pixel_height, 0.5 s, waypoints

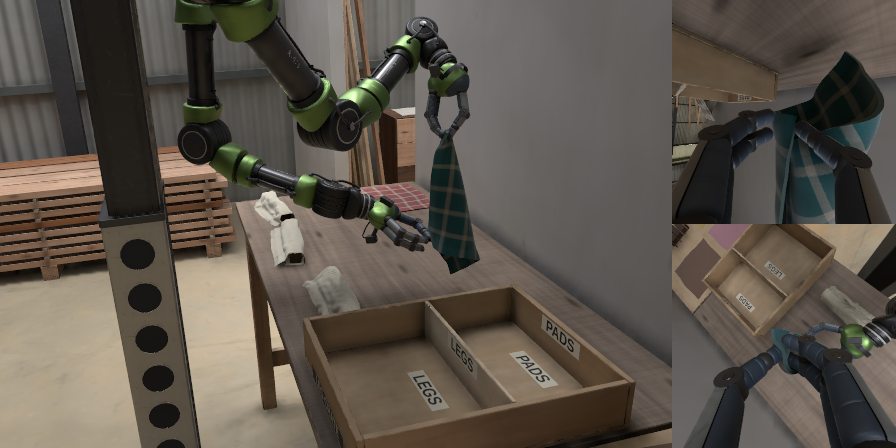R 226 292 1321, -10 87 -48, -89 13 43, 0, tips 0 -7 146, 12 6 147, -12 5 147. L 178 540 1323, 78 41 -48, 53 0 85, 22, tips 0 20 146, 12 -19 147, -12 -19 147. Base. Camera 685, -2 35 94, 100 4 0

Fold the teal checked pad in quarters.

R445131393t500515493i500489494m500487494 L418236146501524502503t500502500i500498500m500498500 B500500500
